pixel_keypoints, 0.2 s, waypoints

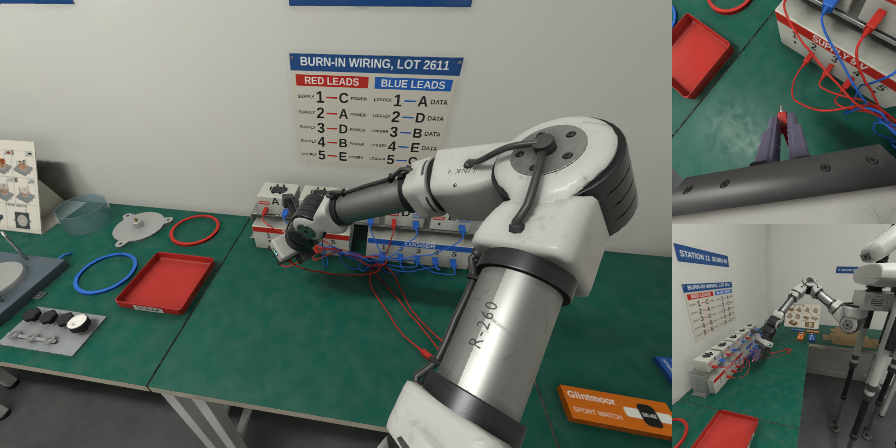R -119 77 725, -36 40 84, 75 -41 52, 11. Base. Head 7 39. Camera 658, 0 -78 -63

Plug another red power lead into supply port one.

R423503543426526562434524544 B501500500
